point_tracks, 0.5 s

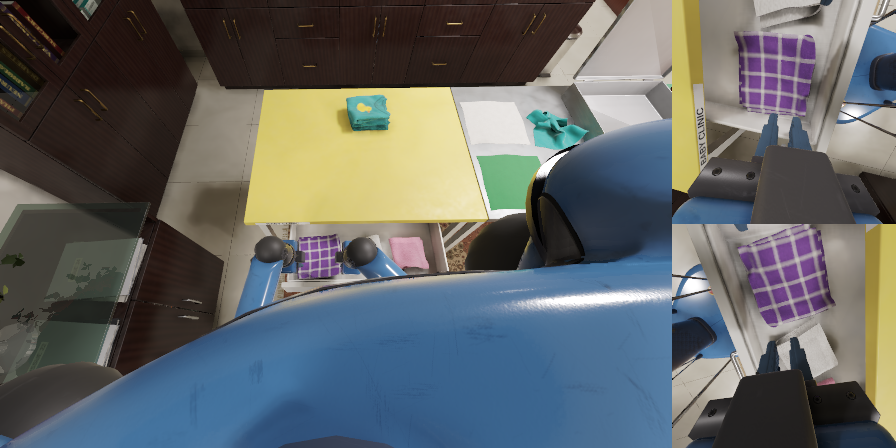R 30 123 823, -15 24 96, 3 -97 25, 19. L -124 122 826, 16 25 96, -1 97 -25, 19. Base. Camera 1636, -1 -41 -91
0: (351.8, 256.2, 0.708)
1: (344.0, 266.2, 0.818)
2: (344.2, 254.4, 0.827)
10: (284.9, 255.1, 0.711)
11: (297.4, 265.6, 0.821)
12: (297.9, 253.7, 0.831)
base: (0.000, 0.000, 0.000)

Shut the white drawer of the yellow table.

0: (351.2, 257.3, 0.705)
1: (343.5, 267.1, 0.815)
2: (343.8, 255.2, 0.825)
10: (284.1, 256.2, 0.708)
11: (296.8, 266.4, 0.818)
12: (297.3, 254.5, 0.828)
base: (-0.064, 0.070, -0.158)
